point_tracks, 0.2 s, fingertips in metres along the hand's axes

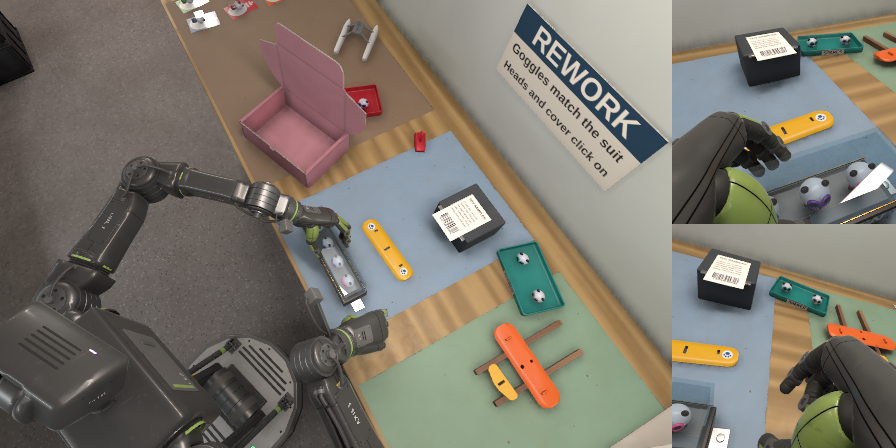R 63 201 881, 1 4 100, 98 -21 0, 25, tips 15 19 124, 15 75 125, 7 43 74, -10 41 66, -22 39 59. L -8 59 1004, 27 77 57, -90 42 -13, 55, tips 15 -11 124, 21 -81 125, 4 -81 125, -12 -80 121, -27 -98 106. Base. Camera 1044, -1 -39 -92
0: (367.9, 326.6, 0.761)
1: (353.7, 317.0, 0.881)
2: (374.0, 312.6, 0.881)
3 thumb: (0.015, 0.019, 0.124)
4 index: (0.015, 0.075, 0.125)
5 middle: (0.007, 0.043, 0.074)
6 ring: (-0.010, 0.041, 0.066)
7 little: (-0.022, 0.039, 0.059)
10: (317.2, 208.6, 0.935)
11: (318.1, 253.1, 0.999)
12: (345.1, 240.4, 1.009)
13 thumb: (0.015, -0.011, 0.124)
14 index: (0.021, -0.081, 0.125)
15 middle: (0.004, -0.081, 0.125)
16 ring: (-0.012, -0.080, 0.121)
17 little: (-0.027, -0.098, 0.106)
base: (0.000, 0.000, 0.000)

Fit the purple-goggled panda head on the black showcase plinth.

0: (368.0, 326.7, 0.761)
1: (353.8, 317.1, 0.881)
2: (374.1, 312.7, 0.881)
3 thumb: (0.015, 0.018, 0.124)
7 little: (-0.021, 0.039, 0.059)
10: (317.3, 210.2, 0.943)
11: (320.9, 253.1, 1.008)
12: (342.3, 243.0, 1.015)
13 thumb: (0.018, -0.054, 0.112)
14 index: (0.019, -0.056, 0.120)
15 middle: (0.004, -0.067, 0.122)
16 ring: (-0.012, -0.075, 0.121)
